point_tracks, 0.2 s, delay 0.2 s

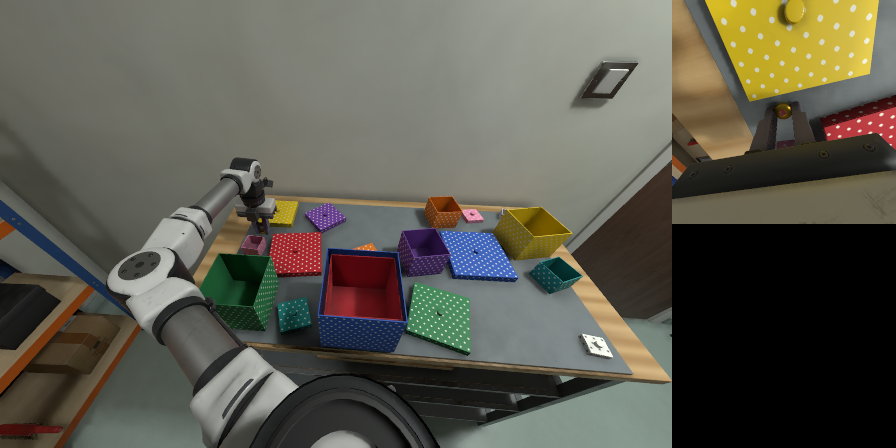R -244 20 797, 0 73 68, 100 7 -6, 21. Base. Camera 587, 0 -72 -69
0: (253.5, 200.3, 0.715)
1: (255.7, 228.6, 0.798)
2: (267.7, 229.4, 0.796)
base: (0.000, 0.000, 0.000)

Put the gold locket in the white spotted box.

0: (262.4, 185.9, 0.682)
1: (266.8, 217.2, 0.764)
2: (272.9, 217.6, 0.763)
